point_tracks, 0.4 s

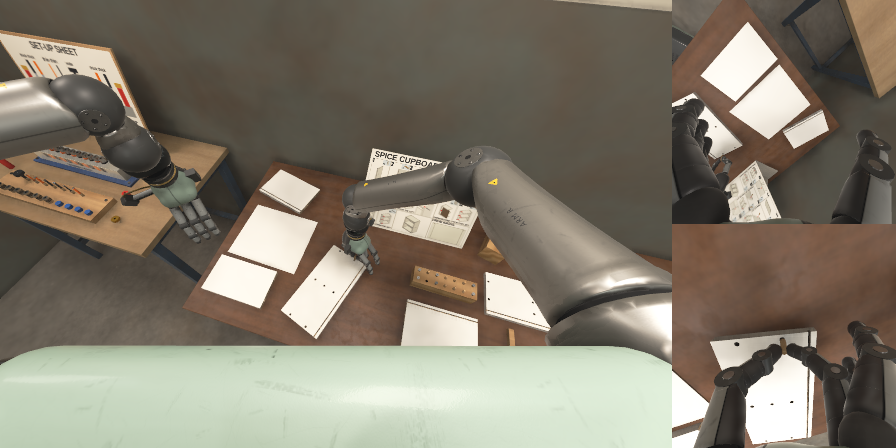R 69 113 876, 5 57 82, 81 46 -37, 3, tips 0 -11 145, 23 78 145, 0 10 146, -23 78 145. L -353 -48 620, -8 33 94, -44 -86 26, 126, tips 0 92 134, 23 -90 137, 0 -90 136, -23 -90 136. Base. Head 0 57. Camera 855, 0 -54 -84
0: (354.9, 236.9, 0.778)
1: (351.7, 252.8, 0.880)
2: (357.1, 256.1, 0.872)
3: (0.000, -0.011, 0.145)
4: (0.023, 0.078, 0.145)
5: (0.000, 0.010, 0.146)
6: (-0.023, 0.078, 0.145)
10: (169.8, 181.1, 0.507)
11: (187.7, 180.6, 0.639)
12: (204.5, 229.1, 0.602)
13: (0.000, 0.092, 0.134)
14: (0.023, -0.090, 0.137)
15: (0.000, -0.090, 0.136)
16: (-0.023, -0.090, 0.136)
base: (0.000, 0.000, 0.000)
head: (0.001, 1.000)

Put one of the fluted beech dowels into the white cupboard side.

0: (354.3, 238.6, 0.783)
1: (351.5, 254.5, 0.885)
2: (356.2, 257.3, 0.877)
3: (0.000, -0.006, 0.143)
4: (0.023, 0.077, 0.145)
5: (0.000, 0.000, 0.142)
10: (169.8, 181.1, 0.507)
11: (187.8, 180.6, 0.639)
12: (204.6, 229.1, 0.602)
16: (-0.023, -0.091, 0.136)
